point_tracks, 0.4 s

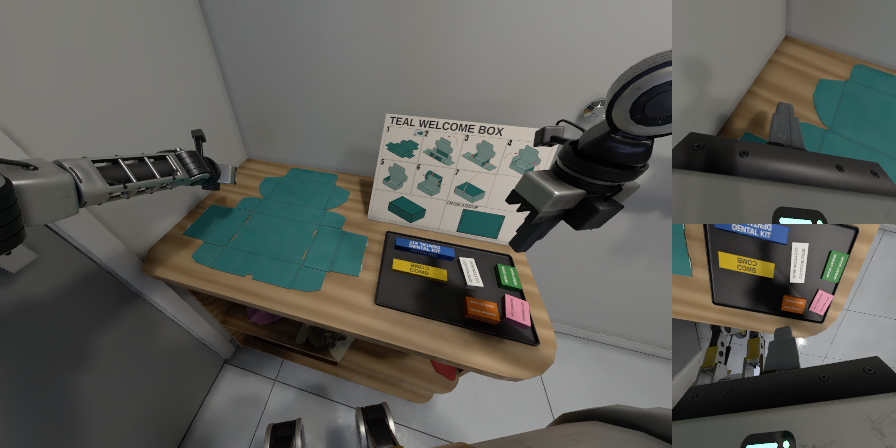R 289 30 349, 0 70 72, 99 -10 10, 0. L -335 -146 676, -13 -14 98, 98 10 15, 0. Base. Head -8 46. Camera 493, 0 -70 -72
0: (580.8, 177.0, 0.263)
1: (514.4, 242.7, 0.348)
2: (526.0, 241.2, 0.350)
10: (206.7, 171.0, 0.558)
11: (227.3, 174.9, 0.677)
12: (220.3, 174.1, 0.674)
base: (0.000, 0.000, 0.000)
head: (-0.144, 0.799)

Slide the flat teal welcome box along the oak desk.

0: (580.7, 177.0, 0.263)
1: (514.2, 242.8, 0.348)
2: (526.0, 241.3, 0.350)
10: (205.9, 176.4, 0.565)
11: (224.9, 183.9, 0.685)
12: (218.0, 184.9, 0.682)
head: (-0.146, 0.796)
